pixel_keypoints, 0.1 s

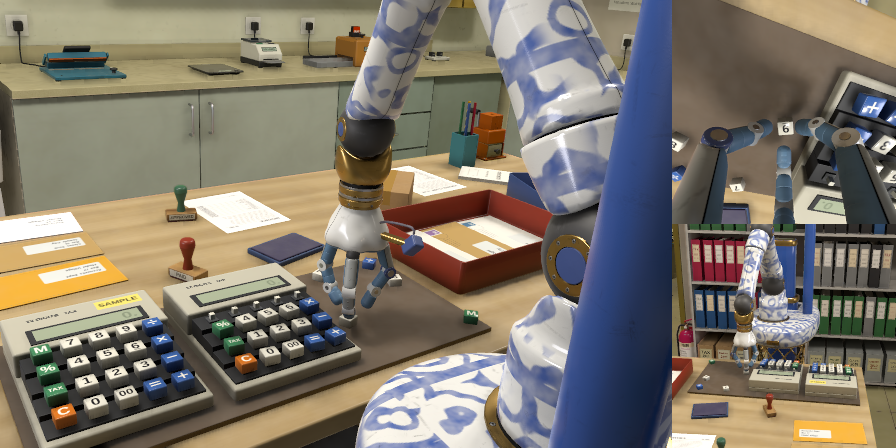R 23 110 944, -7 93 36, -93 8 -37, 31, tips 0 -24 146, 20 11 147, -20 12 146. Base. Camera 487, 6 -93 -36

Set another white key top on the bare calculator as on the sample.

R519502501531615502495622500t500500500i500500500m500500500 B500500500
